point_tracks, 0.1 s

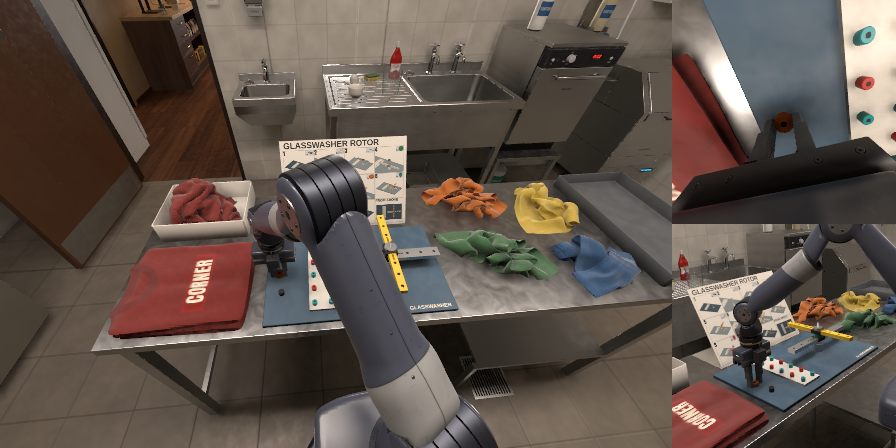R -168 142 815, 0 71 71, 100 -7 7, 25. Base. Head -6 45. Camera 705, 0 -71 -71
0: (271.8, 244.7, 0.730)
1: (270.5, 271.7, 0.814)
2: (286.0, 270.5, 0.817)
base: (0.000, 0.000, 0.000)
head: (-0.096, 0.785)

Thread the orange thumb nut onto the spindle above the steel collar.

0: (272.0, 243.6, 0.728)
1: (275.0, 270.6, 0.812)
2: (282.1, 269.9, 0.813)
